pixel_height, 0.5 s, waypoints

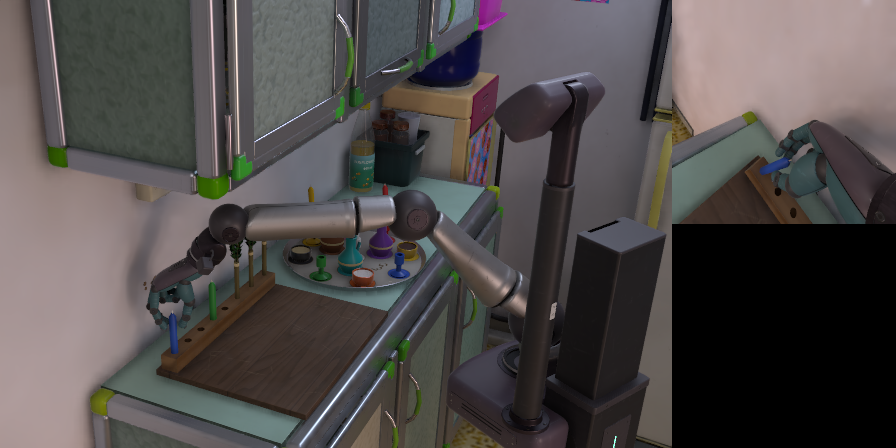R -294 858 1422, 1 100 0, -100 1 5, 20, tips 15 30 125, 24 65 125, 6 65 125, -10 41 66, -21 39 59. Base. Camera 976, 1 41 91, 100 -3 0

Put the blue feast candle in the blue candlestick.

R173322113500500500480t500511500i500490500m500491500r500500500l500500500
